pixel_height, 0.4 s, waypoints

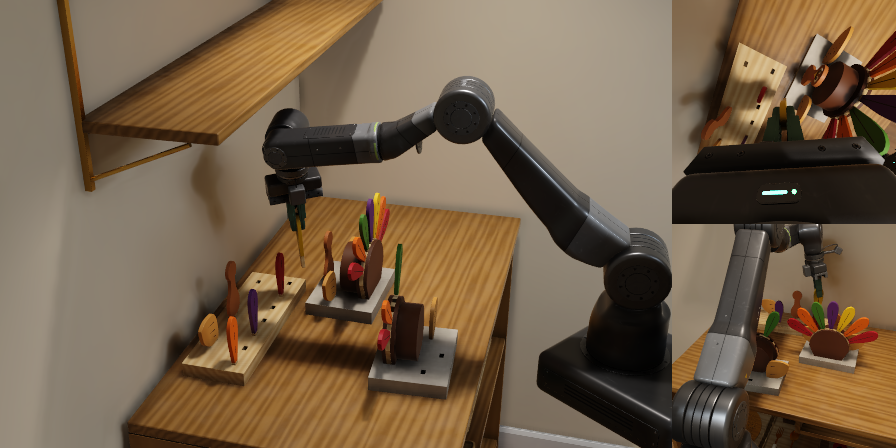R -94 839 1721, 4 98 17, 97 -8 23, 7. Base. Camera 1046, -1 44 90, 100 2 0

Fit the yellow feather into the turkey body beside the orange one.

R304226225498446491493 B500500500
